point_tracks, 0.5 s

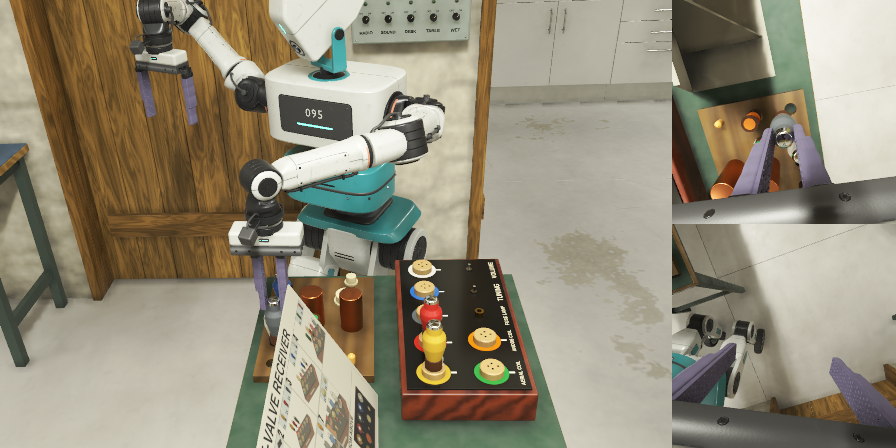R -416 -275 1684, 5 87 50, -87 -21 45, 128. L -119 149 1275, 4 87 49, -99 -1 10, 27. Base. Camera 1724, -5 -87 -50
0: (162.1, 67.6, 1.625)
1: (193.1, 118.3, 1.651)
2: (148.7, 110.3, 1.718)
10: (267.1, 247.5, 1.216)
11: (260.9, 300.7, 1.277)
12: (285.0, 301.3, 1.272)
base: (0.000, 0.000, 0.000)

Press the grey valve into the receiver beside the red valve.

0: (162.3, 67.6, 1.625)
1: (193.2, 118.3, 1.651)
2: (148.8, 110.3, 1.718)
10: (313.3, 200.1, 1.187)
11: (312.0, 256.6, 1.248)
12: (322.6, 257.1, 1.245)
